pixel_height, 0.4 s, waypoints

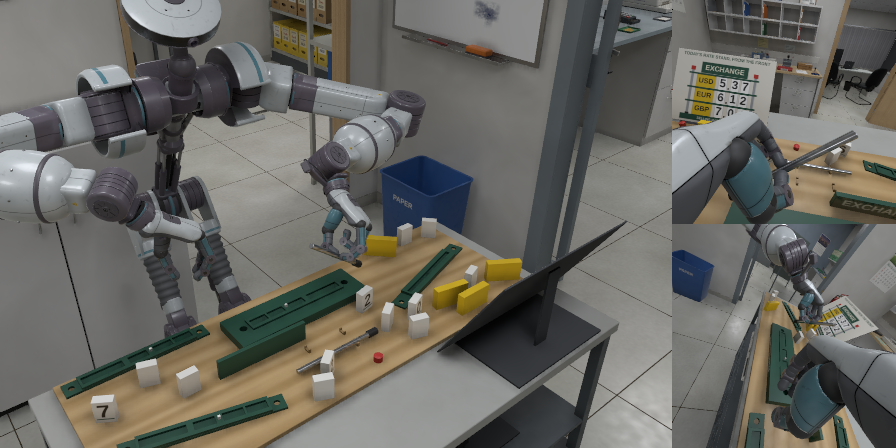R -336 805 1164, 0 100 0, 95 0 30, 27, tips 22 35 153, 30 82 154, 6 81 155. L 1 832 1245, -31 79 -53, -86 1 51, 0, tips 24 -46 132, 27 -72 135, 9 -55 79. Base. Camera 988, 0 51 86, 100 0 0

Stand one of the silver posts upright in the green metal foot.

R185270183500500500501t499499500i500500500 L339244168455484537500t501494497i501507497m500500500 B500500500
